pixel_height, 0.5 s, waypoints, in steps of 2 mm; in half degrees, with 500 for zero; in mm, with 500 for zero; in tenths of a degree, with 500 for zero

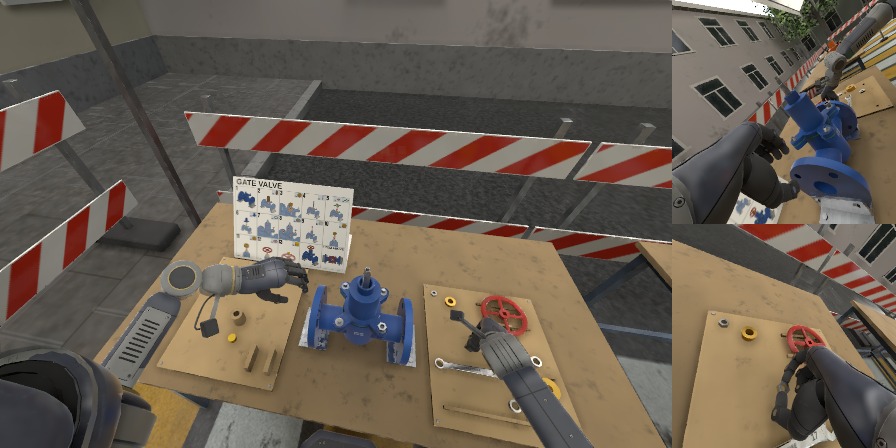R 380 733 282, -9 99 9, 71 0 70, 4, tips 18 33 106, 20 60 108, 7 43 64, -10 41 57, -22 41 51. L -102 547 319, 43 89 15, -84 45 -30, 40, tips 15 -19 124, 21 -74 125, 4 -74 125, -12 -75 122, -28 -77 109. Base. Camera 1490, 0 70 71, 100 0 0

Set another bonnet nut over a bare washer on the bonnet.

R470336386500496500496t501510495i501488493m500501499r499503498l500500500 L292292471500500500499t500500500i500500500m500500500r500500500l500500500 B500500500
